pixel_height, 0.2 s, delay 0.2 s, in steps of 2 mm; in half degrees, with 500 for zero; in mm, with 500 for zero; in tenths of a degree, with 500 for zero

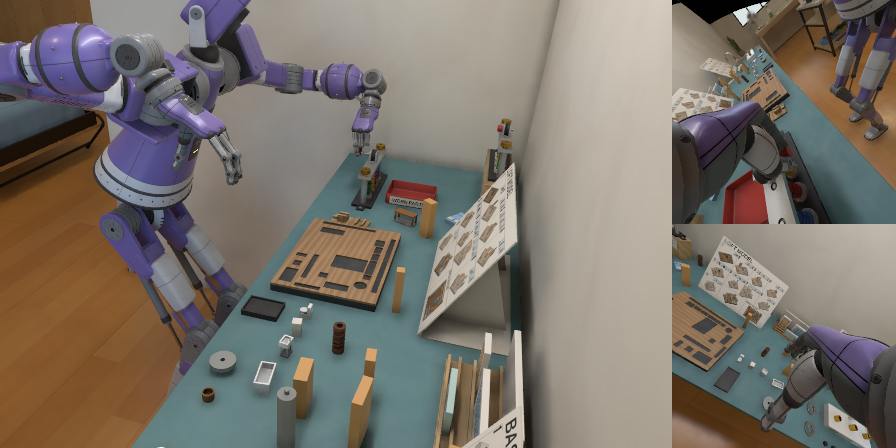R -214 398 929, 0 100 0, 97 0 -26, 96, tips 15 -12 123, 21 106 124, 4 106 125, -13 107 122. L 108 621 1662, 3 100 -1, 29 0 96, 6, tips 16 -32 124, 16 -61 125, 7 -45 62, -10 -43 55. Base. Camera 1552, 3 47 88, 100 -6 0

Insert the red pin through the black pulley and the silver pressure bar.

Rt500500500 L361150466500500500494t502482494i503517494m500500500r500500500
